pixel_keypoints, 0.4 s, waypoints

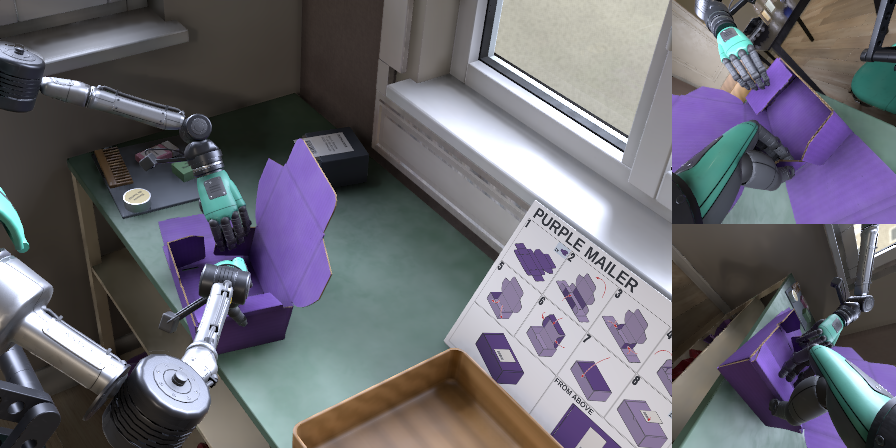R -171 146 1506, 28 58 76, -48 -61 64, 34, tips 16 23 125, 20 71 125, 4 74 126, -12 68 121, -27 69 109. L -216 34 1693, 12 74 66, -35 -59 73, 1, tips 15 -37 125, 21 -53 126, 4 -54 126, -13 -54 122, -28 -54 110. Base. Camera 1141, 5 -78 -62

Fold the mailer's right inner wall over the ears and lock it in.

R373575504406646504394618502t500504500i501500500m500500500r500500500l500501500 L371470496388535496390542499t504466484i499514493m500507496r501506498l501504499 B500500500
